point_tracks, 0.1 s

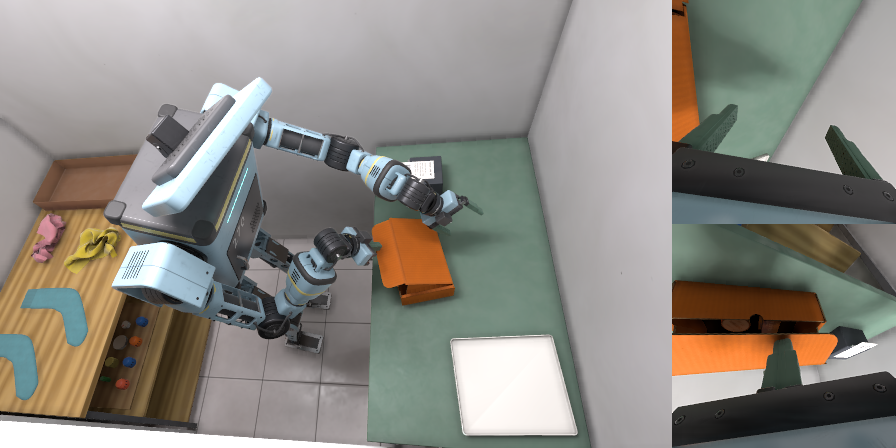R 124 68 1203, 66 5 75, -52 -69 51, 0. L 374 -7 1174, 80 36 49, 60 -52 -60, 109. Base. Camera 1229, -19 -48 -85
0: (350.7, 244.9, 1.114)
1: (377.7, 247.7, 1.198)
2: (374.0, 243.0, 1.208)
10: (434.2, 205.4, 1.115)
11: (479.5, 208.9, 1.135)
12: (444.8, 231.9, 1.213)
base: (0.000, 0.000, 0.000)

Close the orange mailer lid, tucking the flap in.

0: (350.7, 244.9, 1.114)
1: (377.7, 247.8, 1.198)
2: (374.0, 243.1, 1.209)
10: (441.0, 213.8, 1.118)
11: (485.0, 220.6, 1.141)
12: (447.5, 237.1, 1.225)
